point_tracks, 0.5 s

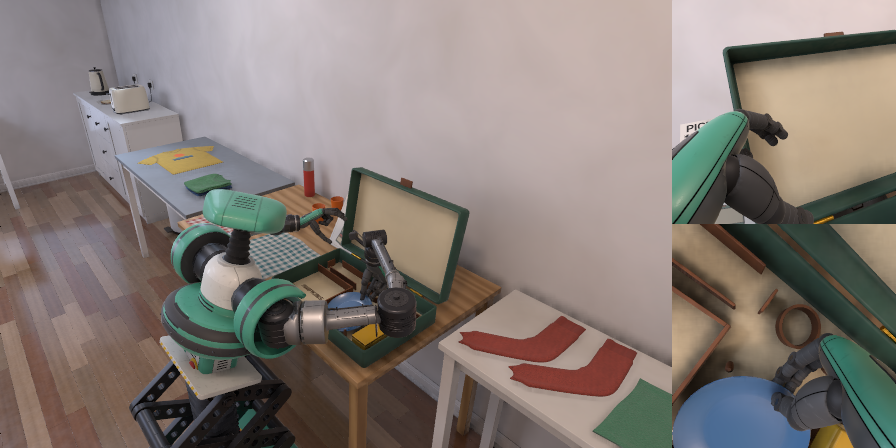R 93 242 1494, -43 90 7, 65 26 72, 0, tips 15 41 123, 23 56 125, 5 56 124, -10 43 56, -22 42 51. L 1 20 1654, 82 54 17, -54 84 -6, 84, tips 15 3 124, 24 -96 125, 6 -96 125, -10 -40 66, -21 -39 59. Base. Camera 973, -1 -88 -47
0: (379.2, 263.7, 1.486)
1: (361.4, 295.8, 1.487)
2: (365.1, 296.7, 1.501)
3: (0.015, 0.041, 0.123)
4: (0.023, 0.056, 0.125)
5: (0.005, 0.056, 0.124)
6: (-0.010, 0.043, 0.056)
7: (-0.022, 0.042, 0.051)
10: (307.8, 210.6, 1.634)
11: (327.5, 240.5, 1.651)
12: (342.8, 216.6, 1.658)
13: (0.015, 0.003, 0.124)
14: (0.024, -0.096, 0.125)
15: (0.006, -0.096, 0.125)
16: (-0.010, -0.040, 0.066)
17: (-0.021, -0.039, 0.059)
base: (0.000, 0.000, 0.000)

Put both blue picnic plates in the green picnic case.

0: (379.5, 271.3, 1.501)
1: (361.9, 303.0, 1.502)
2: (365.5, 303.8, 1.517)
3: (0.017, 0.063, 0.112)
4: (0.021, 0.044, 0.120)
5: (0.005, 0.045, 0.118)
7: (-0.021, 0.041, 0.052)
10: (307.9, 210.5, 1.634)
11: (327.5, 240.5, 1.651)
12: (342.9, 216.6, 1.658)
16: (-0.010, -0.041, 0.066)
